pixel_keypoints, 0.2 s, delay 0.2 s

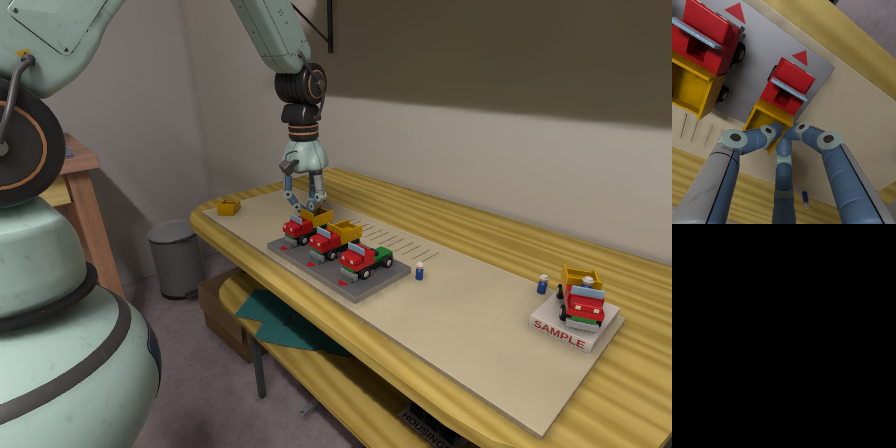R -59 -33 820, 2 91 42, -67 -29 68, 0, tips 0 -10 146, 6 4 145, -6 4 145. Base. Camera 384, -2 -91 -41

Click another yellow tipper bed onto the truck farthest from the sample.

R468395502475480499468475504t500514492i487487489m513487489 B500500500
